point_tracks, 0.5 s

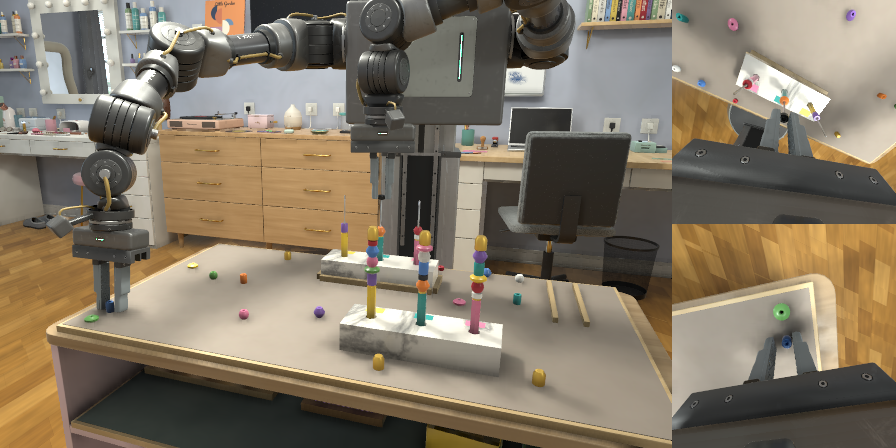R -361 127 808, -4 99 13, -96 -8 28, 24. L 83 -58 910, 1 97 25, -100 -2 8, 12. Base. Camera 355, 0 -97 -25
0: (110.2, 228.0, 0.793)
1: (122.7, 303.1, 0.802)
2: (100.1, 299.8, 0.814)
10: (381.9, 123.7, 0.880)
11: (371.8, 190.8, 0.911)
12: (389.6, 191.0, 0.908)
base: (0.000, 0.000, 0.000)

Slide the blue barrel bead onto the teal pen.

0: (110.4, 229.0, 0.795)
1: (118.7, 303.4, 0.806)
2: (104.3, 301.2, 0.814)
10: (381.2, 144.8, 0.889)
11: (372.0, 210.4, 0.920)
12: (388.0, 210.7, 0.918)
